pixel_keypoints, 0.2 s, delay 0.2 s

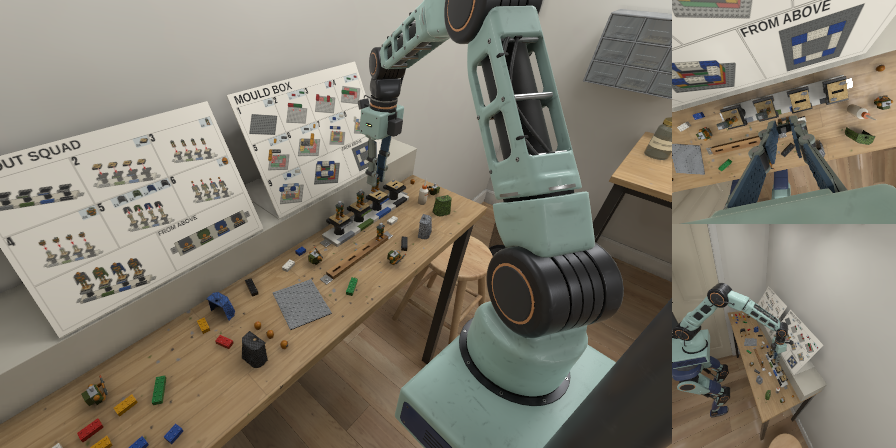R 107 -129 968, -2 80 60, 70 -42 58, 22. Base. Camera 635, 1 -79 -61

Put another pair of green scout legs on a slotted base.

R547359545539423545547417539
